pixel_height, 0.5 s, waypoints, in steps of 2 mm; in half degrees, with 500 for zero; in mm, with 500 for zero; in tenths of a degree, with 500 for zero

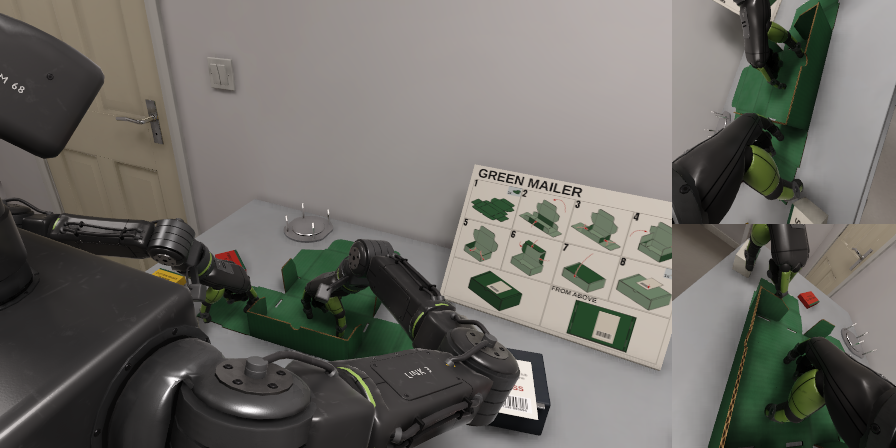R -32 651 731, 0 100 0, -74 0 68, 46, tips 15 5 124, 15 88 125, 6 44 73, -10 40 65, -21 39 59. L -224 625 733, -20 97 13, -88 -12 -46, 45, tips 15 -5 123, 15 -85 122, 6 -44 74, -10 -40 66, -22 -39 60. Base. Camera 1488, -1 50 87, 100 1 0

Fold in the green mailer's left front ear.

R324330410496500497502t500499500i499501501m500500500l500500500 L245324430487447481487t500490484i500507486m500500500r500500500l501500501 B500500500
